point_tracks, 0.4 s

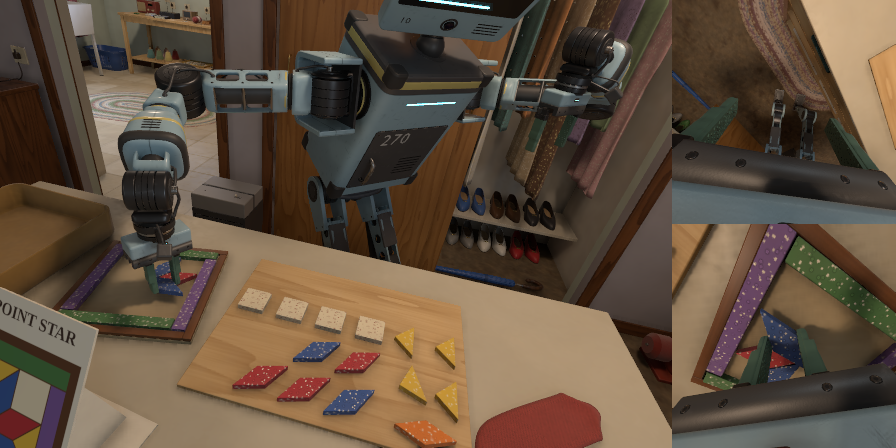R -346 117 760, -11 84 53, -71 30 -64, 33. L 495 -189 882, -11 84 52, -85 19 -49, 110. Base. Camera 1362, 11 -84 -53
0: (155.4, 231.7, 0.697)
1: (176.7, 275.9, 0.777)
2: (150.5, 286.4, 0.743)
10: (567.8, 89.9, 0.820)
11: (529.1, 145.0, 0.850)
12: (560.8, 140.2, 0.914)
base: (0.000, 0.000, 0.000)

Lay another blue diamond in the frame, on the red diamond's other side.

0: (157.3, 239.1, 0.707)
1: (177.3, 281.9, 0.786)
2: (152.1, 292.2, 0.753)
10: (567.9, 90.0, 0.819)
11: (529.1, 145.1, 0.850)
12: (560.8, 140.3, 0.914)
